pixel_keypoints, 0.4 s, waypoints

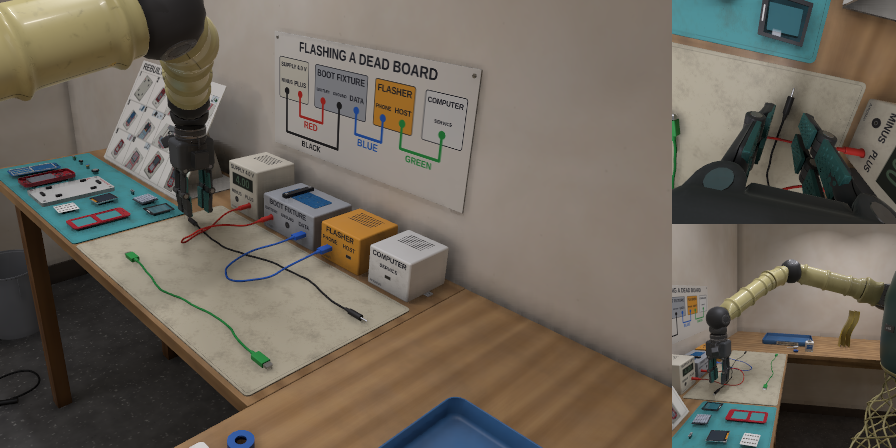R -306 -45 1308, -4 91 42, 80 -22 56, 34. Camera 1371, 4 -91 -41

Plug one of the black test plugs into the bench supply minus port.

R357405508351486510368480505
